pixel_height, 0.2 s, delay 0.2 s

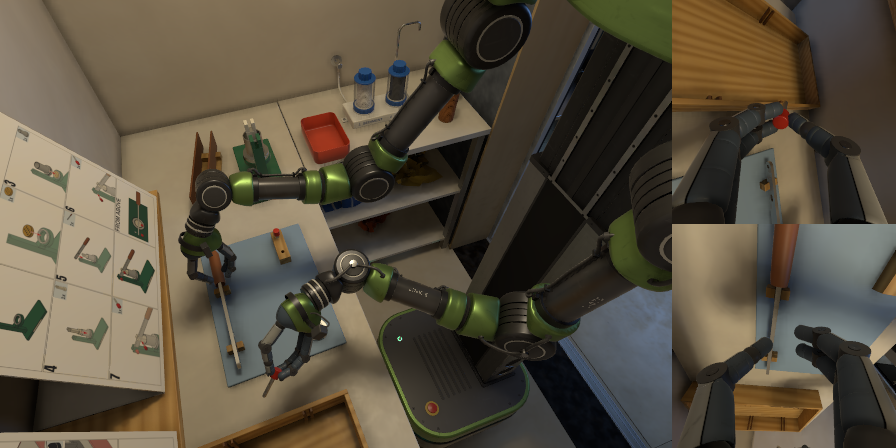R -306 856 501, 11 98 -16, 81 0 58, 24, tips 0 -21 145, 12 20 146, -12 20 147. L -131 791 253, -40 56 -72, -77 -64 -7, 6, tips 0 12 145, 12 -10 146, -12 -13 147. Base. Camera 993, -2 80 60, 100 2 0

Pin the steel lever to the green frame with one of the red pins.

R219293079472525473501t500500500i500500500m500500500 L276368202500500500494t500489495i500506498m500513495
